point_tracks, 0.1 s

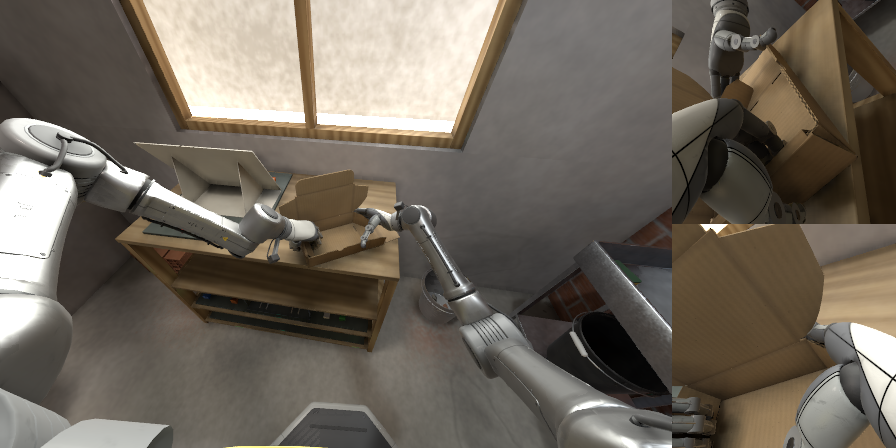R 52 18 778, -86 49 12, -21 -55 81, 104, tips 6 -38 115, 24 133 120, 7 134 120, -11 136 116. L -102 77 753, -11 47 88, -93 26 -26, 33, tips 15 -26 134, 25 -75 135, 6 -75 135, -11 -76 131. Base. Head 3 45. Camera 1395, 0 -71 -71
0: (380.6, 211.0, 0.764)
1: (355.0, 239.1, 0.728)
2: (345.7, 218.8, 0.828)
3: (0.006, -0.038, 0.115)
4: (0.024, 0.133, 0.120)
5: (0.007, 0.134, 0.120)
6: (-0.011, 0.136, 0.116)
10: (304.4, 230.0, 0.648)
11: (296.9, 248.1, 0.746)
12: (312.1, 243.5, 0.760)
13: (0.015, -0.026, 0.134)
14: (0.025, -0.075, 0.135)
15: (0.006, -0.075, 0.135)
16: (-0.011, -0.076, 0.131)
base: (0.000, 0.000, 0.000)
head: (0.058, 0.781)

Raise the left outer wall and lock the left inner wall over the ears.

0: (380.4, 211.4, 0.767)
1: (354.9, 239.5, 0.732)
2: (345.5, 218.7, 0.831)
3: (0.005, -0.034, 0.118)
4: (0.025, 0.132, 0.121)
6: (-0.011, 0.135, 0.117)
10: (303.7, 229.4, 0.651)
11: (297.5, 248.0, 0.749)
12: (311.1, 244.1, 0.761)
13: (0.016, -0.031, 0.134)
14: (0.024, -0.075, 0.135)
15: (0.006, -0.070, 0.135)
16: (-0.011, -0.072, 0.131)
